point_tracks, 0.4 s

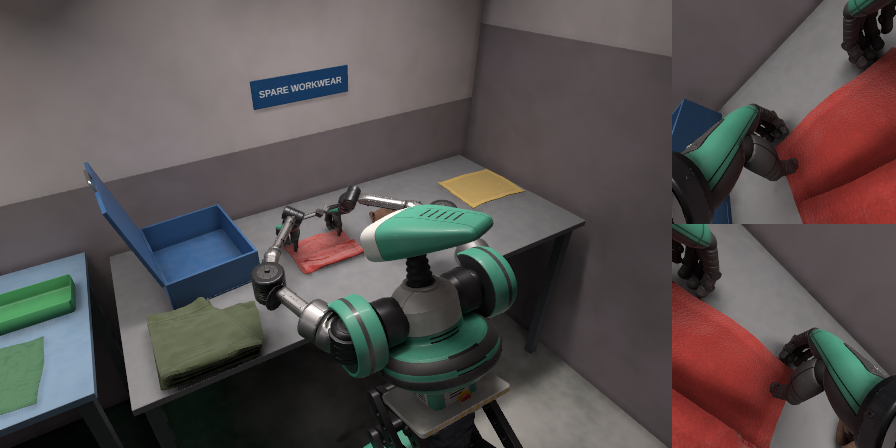R -5 24 1755, 4 84 54, -55 -44 71, 42, tips 15 18 125, 21 75 125, 4 76 125, -12 76 122, -28 77 109. L -163 79 1687, 3 84 55, 37 50 -79, 42, tips 15 -19 124, 21 -75 125, 4 -76 125, -12 -76 122, -27 -78 109. Base. Camera 1003, -4 -84 -55
0: (332.4, 203.0, 1.690)
1: (337.9, 232.5, 1.733)
2: (329.5, 225.6, 1.777)
3: (0.015, 0.018, 0.125)
4: (0.021, 0.075, 0.125)
5: (0.004, 0.076, 0.125)
6: (-0.012, 0.076, 0.122)
7: (-0.028, 0.077, 0.109)
10: (289.6, 217.2, 1.622)
11: (294.8, 247.9, 1.663)
12: (290.1, 239.3, 1.711)
13: (0.015, -0.019, 0.124)
14: (0.021, -0.075, 0.125)
15: (0.004, -0.076, 0.125)
16: (-0.012, -0.076, 0.122)
17: (-0.027, -0.078, 0.109)
base: (0.000, 0.000, 0.000)

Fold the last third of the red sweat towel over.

0: (332.5, 204.0, 1.692)
1: (338.1, 233.4, 1.735)
2: (329.6, 226.4, 1.780)
7: (-0.028, 0.078, 0.109)
10: (289.7, 218.4, 1.624)
11: (294.9, 249.1, 1.665)
12: (290.2, 240.4, 1.714)
13: (0.015, -0.018, 0.124)
14: (0.021, -0.076, 0.125)
16: (-0.012, -0.076, 0.121)
